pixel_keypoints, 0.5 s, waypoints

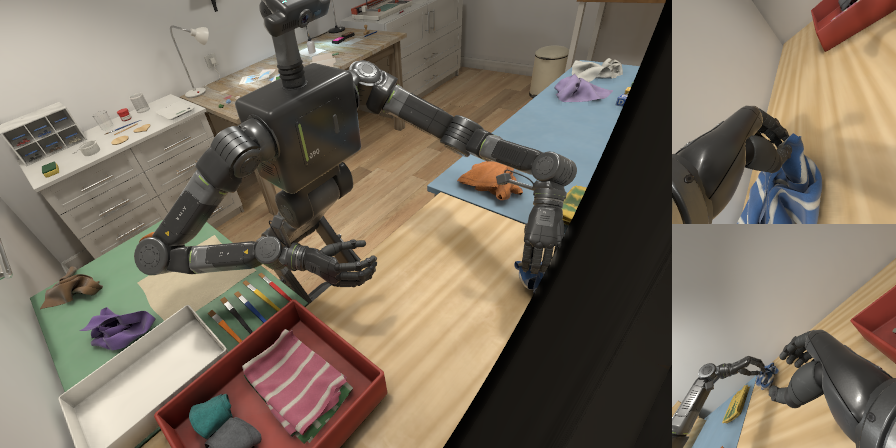R 66 65 873, 94 -27 20, 33 57 -76, 46, tips 15 17 125, 21 77 125, 4 78 125, -12 78 122, -27 80 109. L 450 93 901, 10 85 52, 44 -50 74, 0, tips 16 -45 121, 21 -59 125, 4 -58 125, -12 -54 122, -27 -56 109. Base. Camera 1619, -17 -75 -64

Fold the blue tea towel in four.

R478564500522527503535556497t500500500i500501500m500500499r500500500l500500500 L691451469682520467681528459t501487495i499511496m501506497r500500500l500501500 B500500500
